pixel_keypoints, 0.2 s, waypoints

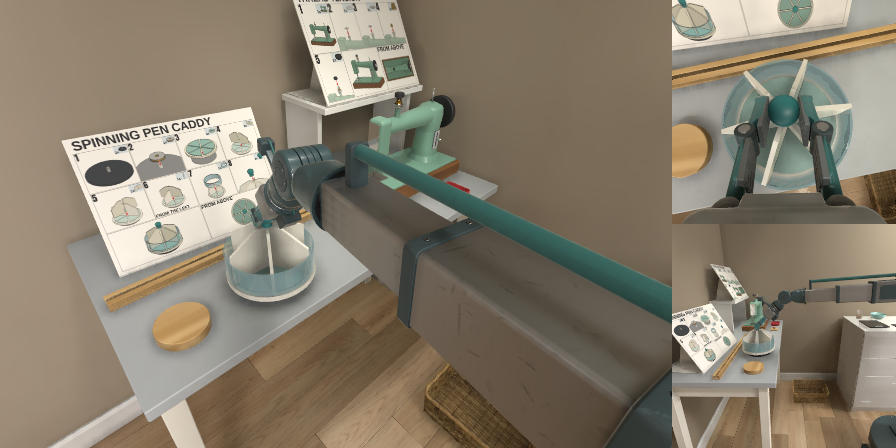R -135 -16 685, -40 24 88, 84 -28 46, 27. Base. Camera 541, 2 -82 -56

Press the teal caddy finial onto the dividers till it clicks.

R446457500415493494445479506 B499500500
